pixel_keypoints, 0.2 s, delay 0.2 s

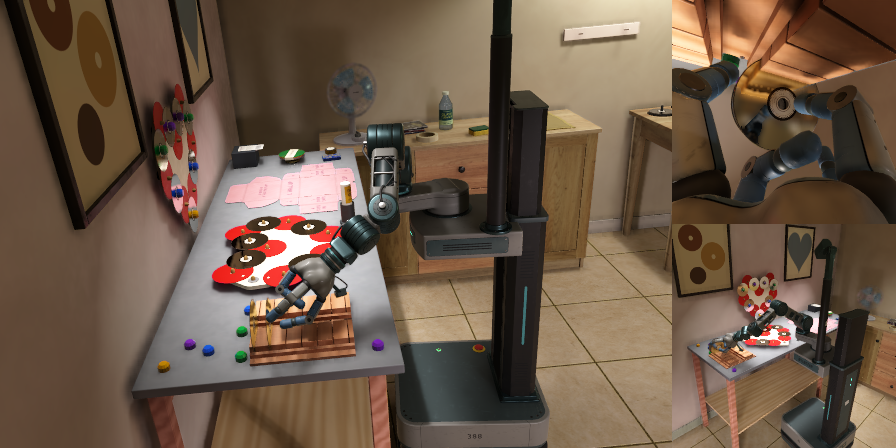R -134 204 1304, -73 68 -3, -3 -8 -100, 130, tips 0 -74 158, 28 0 158, 0 74 158, 23 0 98. Base. Camera 793, -9 -91 -41

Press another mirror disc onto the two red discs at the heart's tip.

R471592503437639501429651507t500500500i500500500m500500500r500500500 B500500500
